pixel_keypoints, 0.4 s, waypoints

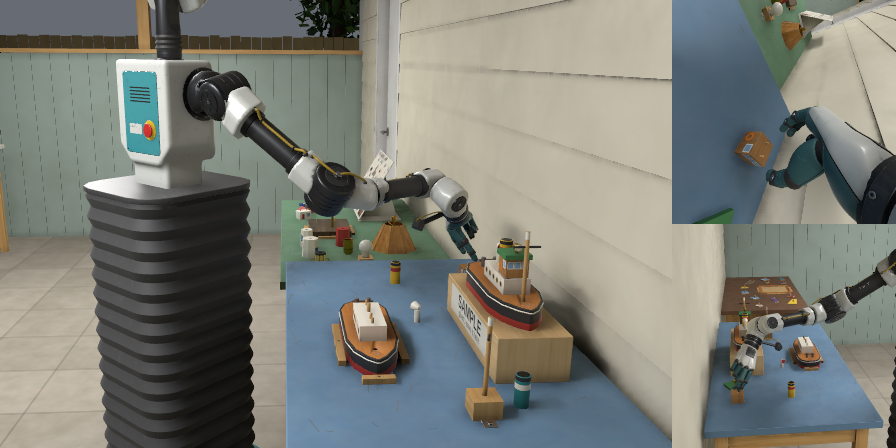R 355 75 1805, 51 82 26, -10 -24 97, 64, tips 15 8 124, 24 86 125, 7 86 125, -10 40 66, -21 39 60. Base. Camera 577, 1 -97 -24

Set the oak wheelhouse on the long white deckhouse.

R609505504635566506627554502t500501500i500500500m500501500r500500500l500500500 B500500500
